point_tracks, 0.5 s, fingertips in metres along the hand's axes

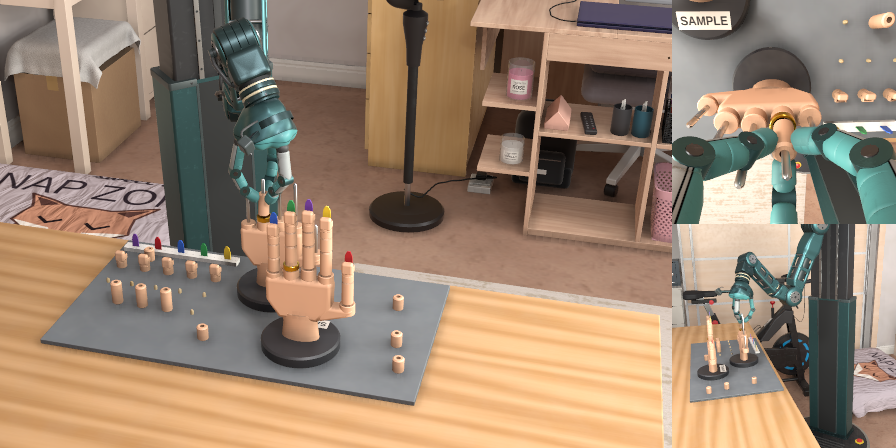R -116 -50 1647, -5 88 46, -71 -36 61, 12, tips 0 -14 151, 13 7 151, -12 7 151. Base. Camera 1792, 1 -88 -48
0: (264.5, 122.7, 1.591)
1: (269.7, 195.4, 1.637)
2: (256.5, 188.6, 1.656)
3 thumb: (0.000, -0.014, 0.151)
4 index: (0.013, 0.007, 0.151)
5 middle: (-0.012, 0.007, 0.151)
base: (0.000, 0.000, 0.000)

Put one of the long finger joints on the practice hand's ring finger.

0: (260.1, 127.4, 1.588)
1: (267.1, 197.2, 1.643)
2: (258.8, 192.9, 1.655)
3 thumb: (0.000, -0.004, 0.146)
4 index: (0.001, -0.003, 0.144)
5 middle: (-0.001, -0.002, 0.145)
